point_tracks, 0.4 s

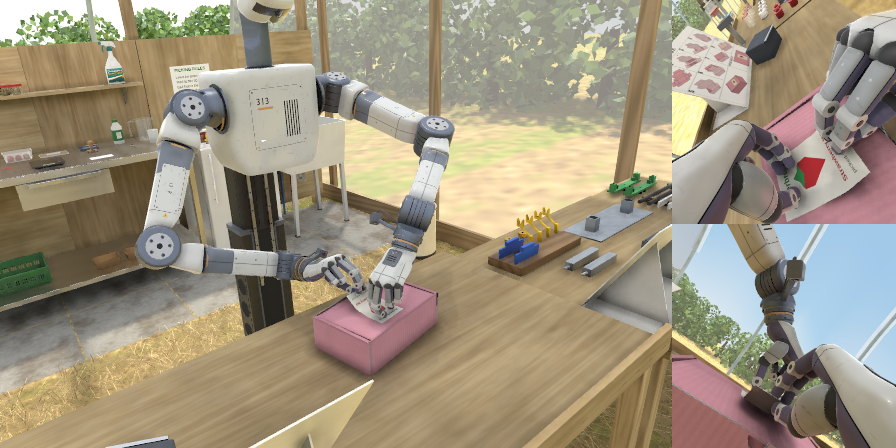R 52 155 1118, 69 64 -34, 34 -70 -63, 1, tips 14 39 124, 23 55 125, 6 55 125, -10 43 56, -22 42 51. L 111 187 1068, 7 93 36, 66 -31 68, 20, tips 15 -29 124, 24 -64 125, 6 -64 125, -10 -40 66, -22 -39 60. Base. Camera 669, -7 -93 -36
0: (322.3, 254.8, 1.159)
1: (355.3, 291.5, 1.125)
2: (358.6, 286.1, 1.112)
3: (0.014, 0.039, 0.124)
4: (0.023, 0.055, 0.125)
5: (0.006, 0.055, 0.125)
6: (-0.010, 0.043, 0.056)
7: (-0.022, 0.042, 0.051)
10: (382.9, 258.0, 1.025)
11: (389.8, 302.5, 1.082)
12: (379.1, 310.3, 1.054)
13: (0.015, -0.029, 0.124)
14: (0.024, -0.064, 0.125)
15: (0.006, -0.064, 0.125)
16: (-0.010, -0.040, 0.066)
17: (-0.022, -0.039, 0.060)
base: (0.000, 0.000, 0.000)

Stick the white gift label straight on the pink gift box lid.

0: (325.6, 252.2, 1.146)
1: (355.2, 293.6, 1.127)
2: (362.1, 285.3, 1.102)
3: (0.015, 0.030, 0.124)
4: (0.023, 0.061, 0.125)
5: (0.006, 0.060, 0.125)
6: (-0.010, 0.041, 0.063)
7: (-0.022, 0.040, 0.055)
10: (383.1, 260.0, 1.027)
11: (390.0, 304.2, 1.084)
12: (379.3, 312.0, 1.057)
13: (0.014, -0.029, 0.124)
14: (0.024, -0.064, 0.126)
15: (0.006, -0.065, 0.126)
16: (-0.010, -0.041, 0.066)
17: (-0.021, -0.039, 0.059)
